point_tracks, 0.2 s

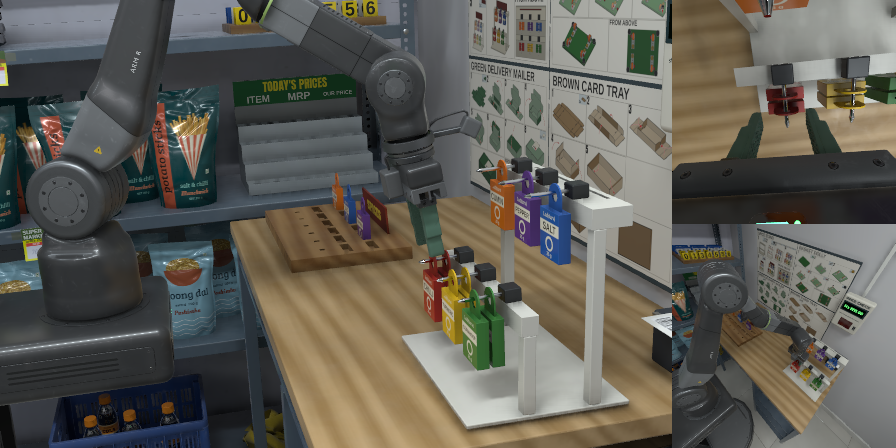R 129 24 1141, 22 93 29, 19 25 -95, 48. Base. Camera 504, -6 -96 -27
0: (410.9, 157.7, 1.106)
1: (420.8, 233.8, 1.173)
2: (435.5, 247.1, 1.109)
base: (0.000, 0.000, 0.000)

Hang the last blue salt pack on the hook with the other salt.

0: (405.2, 139.9, 1.124)
1: (415.2, 215.8, 1.191)
2: (429.4, 227.9, 1.127)
